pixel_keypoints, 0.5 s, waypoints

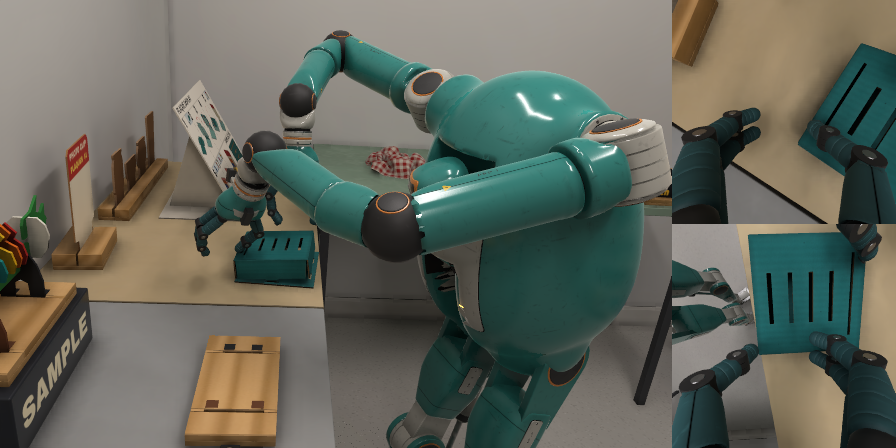R -83 -14 1219, -3 99 17, -100 -3 2, 56, tips 0 -37 145, 12 36 147, -12 36 146. L -213 41 1113, -41 68 61, 85 6 52, 52, tips 0 35 145, 12 -34 147, -12 -34 146. Base. Camera 528, 7 -93 -37

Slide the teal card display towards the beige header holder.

R467423434488511454447510455t500500500i500500500m500500500 L407470503407537504367535501t500507501i500500500m500500500 B500500500
